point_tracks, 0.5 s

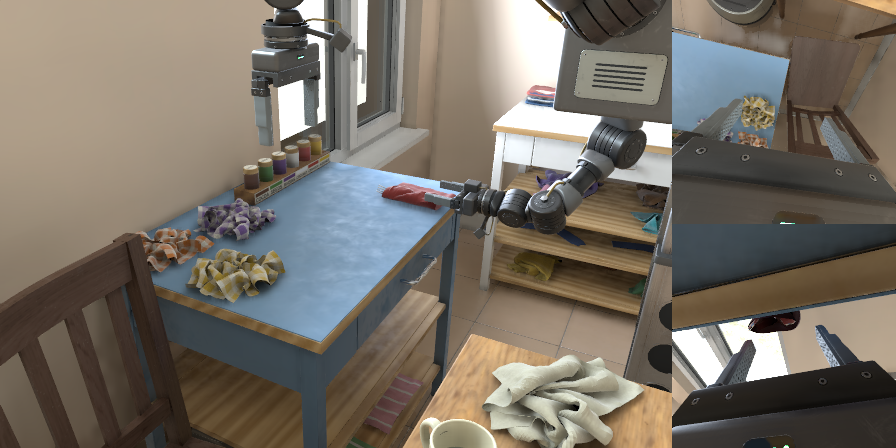R 265 -86 1530, -83 -23 50, -55 39 -74, 84. L -71 -149 899, 1 90 43, -51 37 -78, 110. Base. Camera 1385, -1 -90 -43
0: (480.1, 199.7, 1.469)
1: (444.5, 183.2, 1.568)
2: (427.5, 197.1, 1.492)
10: (285.2, 45.6, 0.848)
11: (263.1, 137.1, 0.849)
12: (311.6, 116.5, 0.950)
base: (0.000, 0.000, 0.000)

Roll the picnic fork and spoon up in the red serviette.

0: (471.2, 205.8, 1.490)
1: (436.5, 189.3, 1.589)
2: (419.4, 203.2, 1.512)
10: (286.0, 45.1, 0.848)
11: (263.7, 136.6, 0.849)
12: (312.1, 116.1, 0.950)
